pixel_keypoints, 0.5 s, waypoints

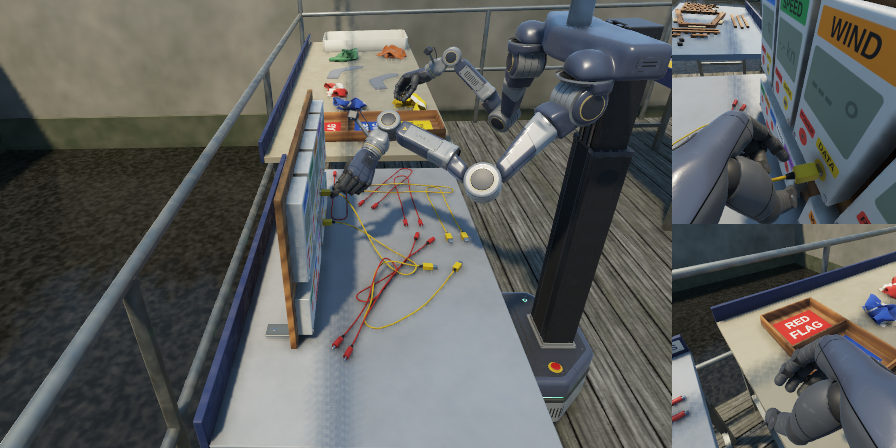R 255 -497 1853, -48 87 12, -61 -43 66, 26, tips 15 26 124, 21 67 126, 4 67 125, -12 68 122, -28 70 109. L -3 -92 1293, -66 64 40, 4 -50 87, 15, tips 12 -27 123, 15 -70 126, 7 -44 68, -10 -41 61, -22 -40 55. Base. Camera 809, -3 -85 -53

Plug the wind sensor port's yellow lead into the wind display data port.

R579268501567312503561308499t500499500i500500500m500500500r500500500l500500500 L527403502498445499498452505t503498501i500506500m500501505r500501506l501501505 B500500500
